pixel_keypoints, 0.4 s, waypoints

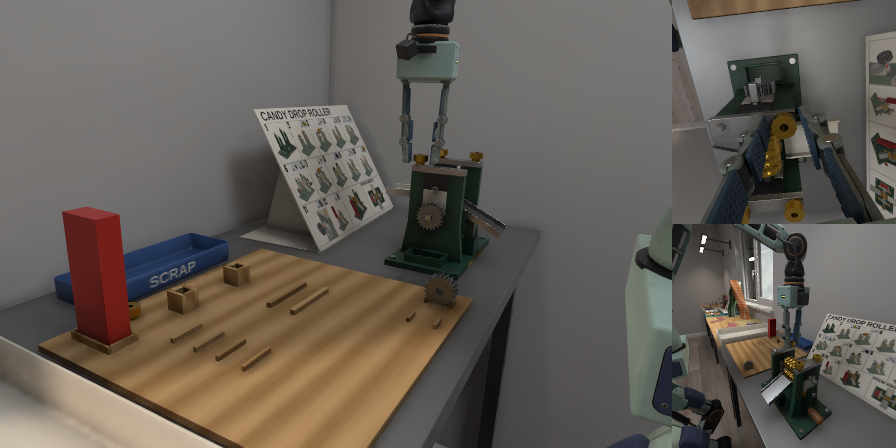R 152 -131 852, -3 96 29, -94 -12 33, 36. Base. Camera 312, 3 -96 -28

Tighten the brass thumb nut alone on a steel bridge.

R589286500593391504574389495 B500500500
